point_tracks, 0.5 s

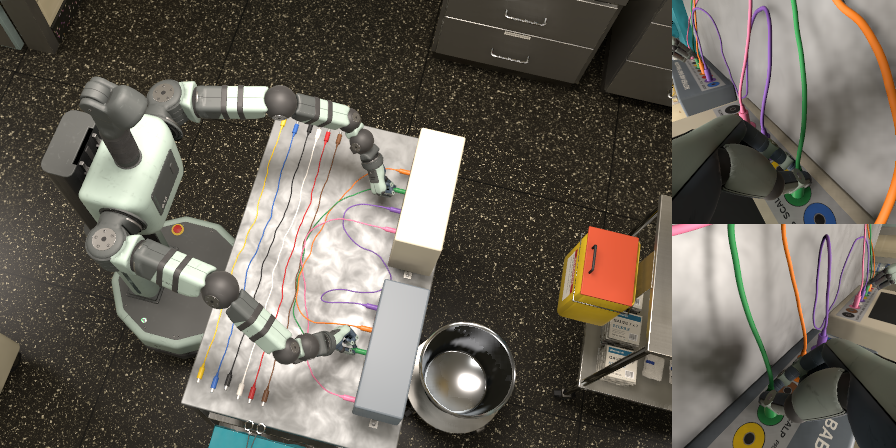R 48 344 1997, 62 59 51, 26 -78 58, 0, tips 16 31 105, 15 48 105, 6 37 56, -8 35 49. L 171 -102 2186, 71 25 66, 20 -97 15, 0, tips 16 -27 106, 14 -42 105, 6 -37 56, -8 -36 49. Base. Camera 2026, 2 -38 -92
0: (325.1, 325.3, 1.935)
1: (351.7, 350.9, 1.991)
2: (353.5, 344.5, 2.002)
3: (0.016, 0.031, 0.105)
4: (0.015, 0.048, 0.105)
5: (0.006, 0.037, 0.056)
6: (-0.008, 0.035, 0.049)
10: (364.5, 177.9, 2.107)
11: (392.3, 186.2, 2.187)
12: (391.1, 192.5, 2.184)
13: (0.016, -0.027, 0.106)
14: (0.014, -0.042, 0.105)
15: (0.006, -0.037, 0.056)
16: (-0.008, -0.036, 0.049)
base: (0.000, 0.000, 0.000)

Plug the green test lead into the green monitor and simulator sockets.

0: (317.7, 320.7, 1.919)
1: (343.7, 348.9, 1.970)
2: (346.4, 342.2, 1.982)
3: (0.017, 0.029, 0.105)
4: (0.015, 0.050, 0.105)
5: (0.006, 0.037, 0.057)
6: (-0.009, 0.035, 0.049)
10: (357.4, 174.5, 2.091)
11: (385.8, 180.5, 2.173)
12: (385.1, 187.5, 2.169)
13: (0.016, -0.025, 0.106)
14: (0.013, -0.045, 0.106)
base: (0.001, 0.000, 0.000)
